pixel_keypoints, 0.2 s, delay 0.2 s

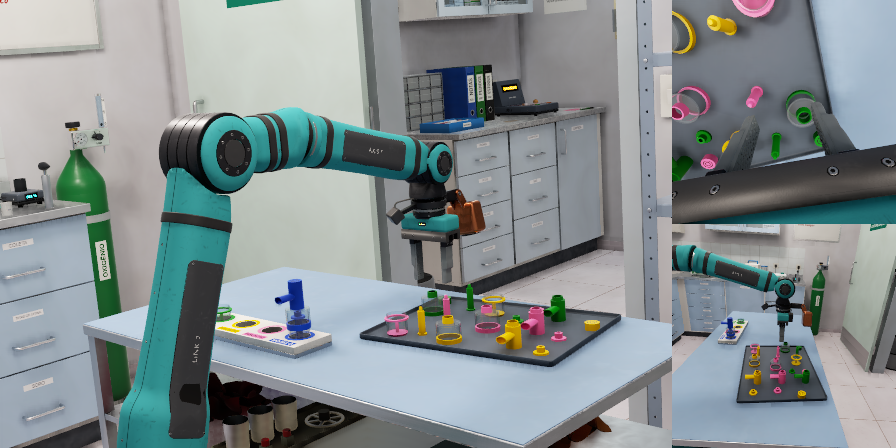R 192 101 1872, 7 98 17, -73 -6 68, 59. Camera 530, -8 -98 -17

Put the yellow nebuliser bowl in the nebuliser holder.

R646486492665577491633571493
